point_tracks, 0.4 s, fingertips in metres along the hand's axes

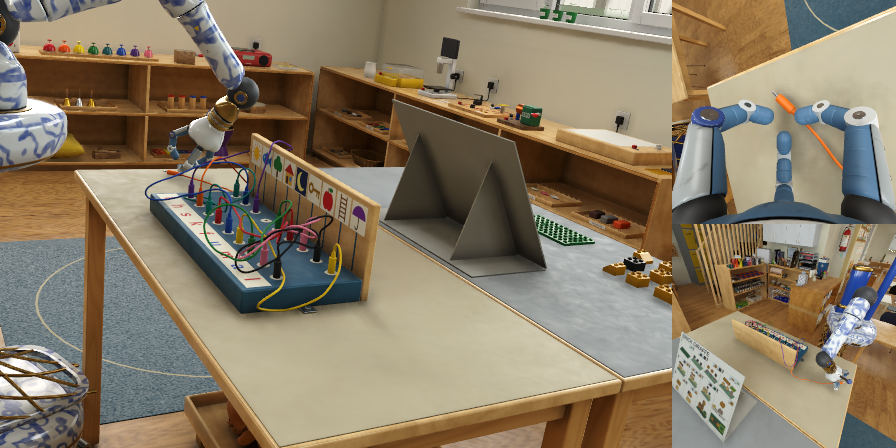R -382 -145 1876, -67 63 40, 68 74 -4, 27, tips 0 -21 133, 18 11 133, -18 11 133. Base. Camera 1244, 12 -95 -30
0: (208.2, 130.4, 1.828)
1: (172.5, 156.8, 1.876)
2: (185.2, 170.7, 1.875)
3 thumb: (0.000, -0.021, 0.133)
4 index: (0.018, 0.011, 0.133)
5 middle: (-0.018, 0.011, 0.133)
base: (0.000, 0.000, 0.000)

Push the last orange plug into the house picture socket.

0: (204.8, 138.7, 1.839)
1: (169.8, 165.3, 1.887)
2: (181.5, 178.1, 1.885)
3 thumb: (0.000, -0.018, 0.133)
4 index: (0.016, 0.009, 0.133)
5 middle: (-0.015, 0.009, 0.133)
